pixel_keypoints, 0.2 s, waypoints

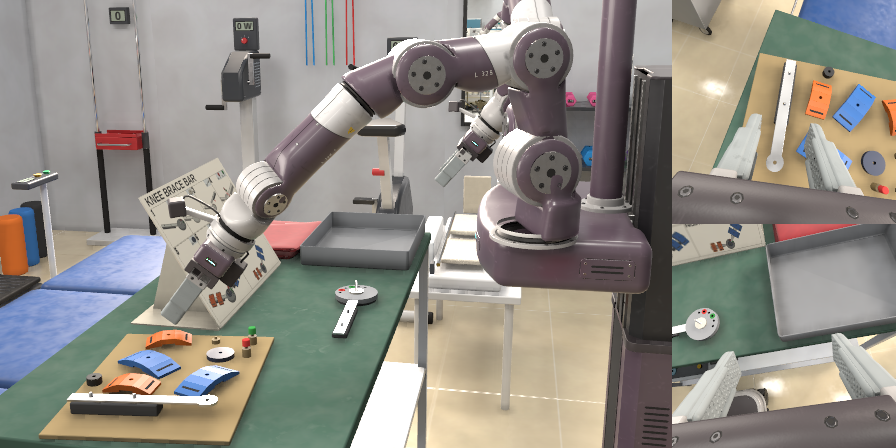R 252 -114 1847, -61 71 35, 22 -27 94, 94. L -234 122 1187, -60 76 26, 8 -26 96, 46. Base. Camera 614, -2 -96 -26

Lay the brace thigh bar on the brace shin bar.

R642381503 L388551504 B500500500
